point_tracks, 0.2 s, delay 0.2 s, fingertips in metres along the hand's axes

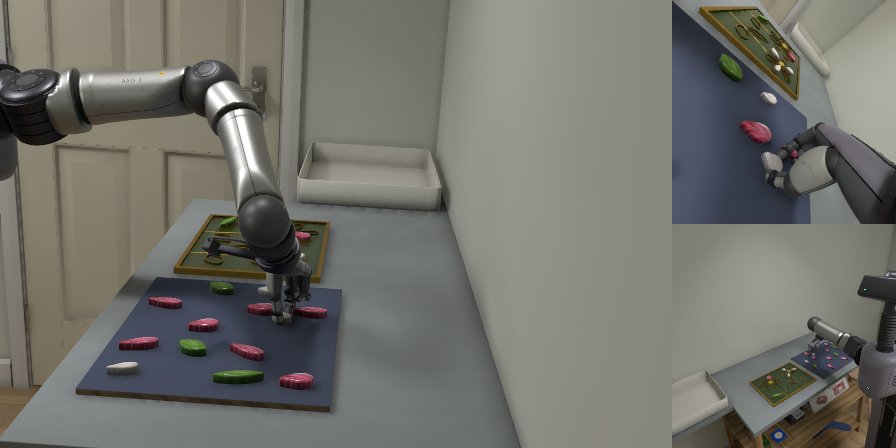R -79 137 1215, -6 95 30, 40 -25 88, 8, tips 13 26 104, 13 56 105, 6 36 60, -8 34 54. Base. Camera 520, 5 -95 -30
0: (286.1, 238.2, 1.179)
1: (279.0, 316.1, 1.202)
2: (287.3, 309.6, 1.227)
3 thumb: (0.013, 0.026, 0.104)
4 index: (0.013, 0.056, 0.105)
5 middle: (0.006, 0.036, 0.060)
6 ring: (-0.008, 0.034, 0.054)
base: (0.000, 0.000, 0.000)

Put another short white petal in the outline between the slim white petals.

0: (285.3, 218.4, 1.181)
1: (278.8, 295.4, 1.209)
2: (286.0, 291.3, 1.226)
3 thumb: (0.013, 0.035, 0.101)
4 index: (0.014, 0.046, 0.102)
5 middle: (0.006, 0.036, 0.057)
6 ring: (-0.008, 0.034, 0.050)
